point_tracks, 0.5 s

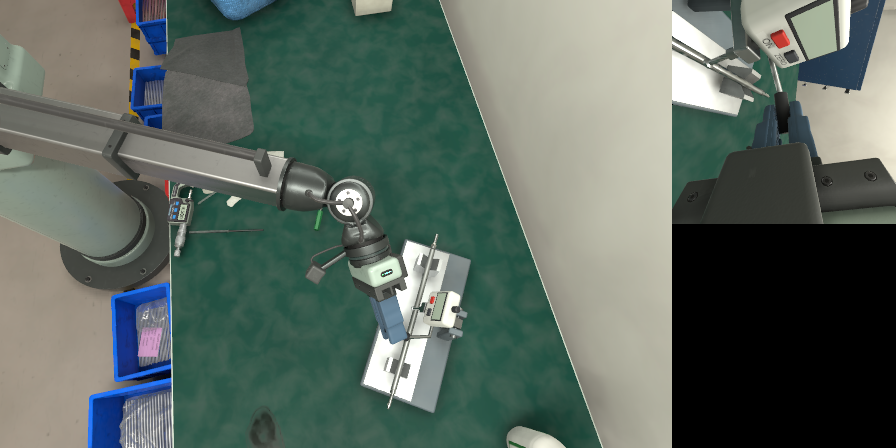R 90 169 608, 30 94 14, 30 4 -95, 14. Camera 781, -2 -36 -93
0: (370.0, 259.3, 0.592)
1: (387.6, 327.0, 0.625)
2: (397.1, 333.6, 0.592)

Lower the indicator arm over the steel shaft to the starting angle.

0: (354.1, 265.6, 0.634)
1: (383.7, 328.1, 0.653)
2: (384.5, 332.7, 0.633)
